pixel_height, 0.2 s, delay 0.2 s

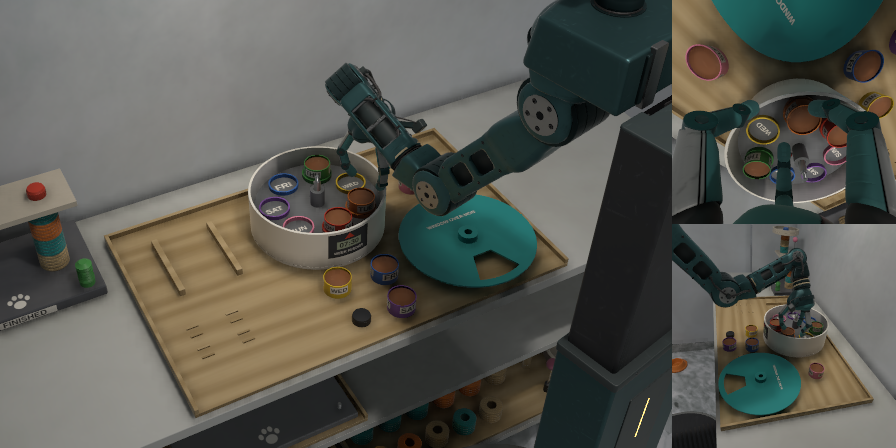R 79 1194 1489, 3 100 -6, -68 -2 -73, 66, tips 0 -42 152, 36 21 152, -36 21 152. Base. Camera 1333, 0 67 74, 100 0 0

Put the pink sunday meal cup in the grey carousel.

R404155117495485510502t500499500i501500500m500500500 B500500500
